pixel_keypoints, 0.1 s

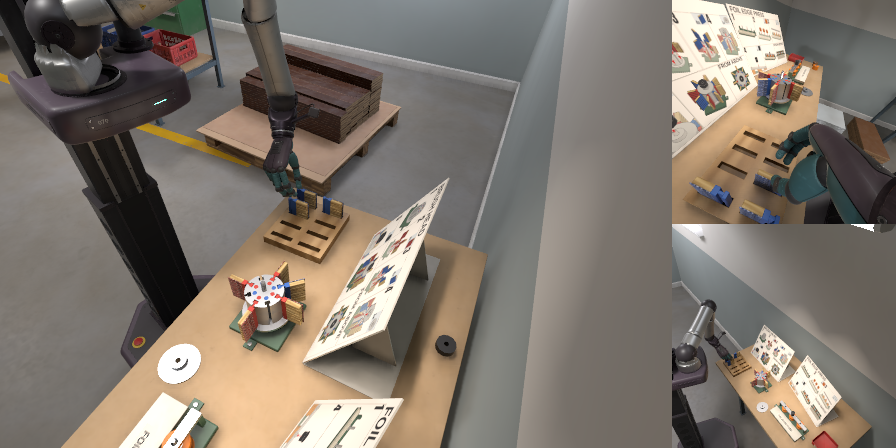R -112 -96 1015, 31 78 54, -43 62 -65, 22, tips 15 28 124, 24 65 125, 6 65 125, -10 40 66, -21 39 60. Base. Camera 1625, 3 -71 -71

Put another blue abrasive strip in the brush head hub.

R443394511464445510456458510t500500500r500500500l500500500
